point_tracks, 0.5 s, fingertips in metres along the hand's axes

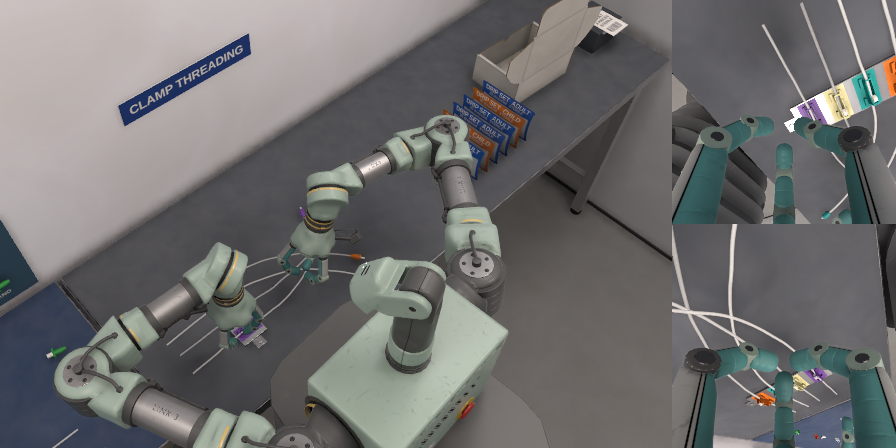R -72 108 1527, -23 72 65, -32 57 -75, 13, tips 0 -15 132, 13 7 133, -13 7 133. L -200 217 1415, -1 58 81, -69 -59 41, 24, tips 0 20 147, 17 -10 147, -17 -10 147. Base. Camera 1368, 2 -59 -81
0: (313.8, 233.3, 1.450)
1: (304.7, 268.0, 1.540)
2: (299.2, 277.5, 1.515)
3 thumb: (0.000, -0.015, 0.132)
4 index: (0.013, 0.007, 0.133)
5 middle: (-0.013, 0.007, 0.133)
10: (229.1, 301.2, 1.317)
11: (228.8, 323.4, 1.424)
12: (242.5, 337.6, 1.406)
13 thumb: (0.000, 0.020, 0.147)
14 index: (0.017, -0.010, 0.147)
15 middle: (-0.017, -0.010, 0.147)
base: (0.000, 0.000, 0.000)

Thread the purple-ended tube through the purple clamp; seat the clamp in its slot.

0: (339.4, 225.2, 1.392)
1: (328.7, 261.8, 1.483)
2: (323.3, 271.6, 1.458)
10: (217.0, 315.2, 1.262)
11: (217.8, 337.6, 1.368)
12: (231.8, 352.5, 1.350)
15 middle: (-0.017, -0.009, 0.147)
